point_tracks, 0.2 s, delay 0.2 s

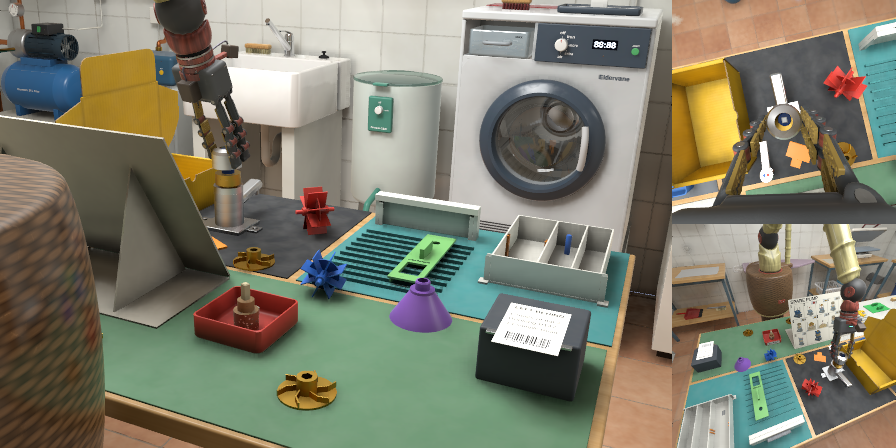R -208 -137 1363, 17 79 59, 83 21 -52, 54. Base. Camera 491, 2 -94 -34
0: (206.1, 92.8, 1.291)
1: (209.4, 146.8, 1.382)
2: (238.9, 153.1, 1.343)
base: (0.000, 0.000, 0.000)

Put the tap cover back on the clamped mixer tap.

0: (206.6, 103.4, 1.297)
1: (211.8, 156.7, 1.385)
2: (237.6, 162.5, 1.351)
